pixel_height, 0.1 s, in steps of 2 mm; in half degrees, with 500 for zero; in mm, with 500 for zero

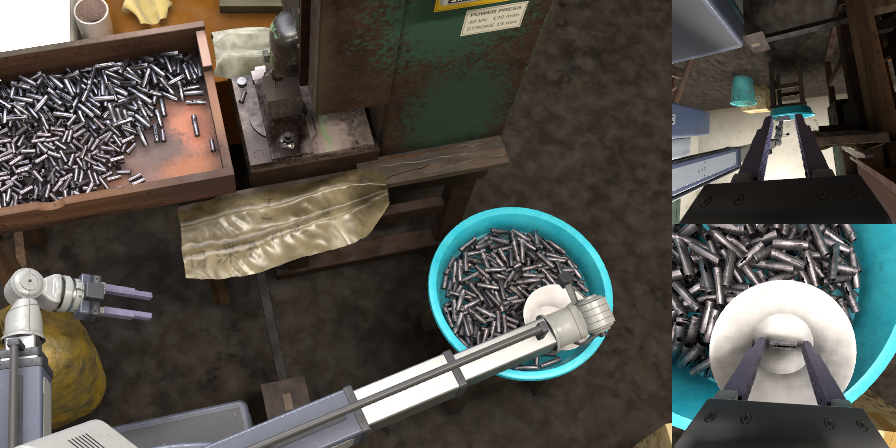R 550 1904 701, -6 96 27, 98 0 22, 53. L -299 1793 685, 87 50 6, -7 0 100, 32. Camera 2331, 4 90 44, 100 -4 0

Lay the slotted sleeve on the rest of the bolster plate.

R552324212495500499500 L144305269
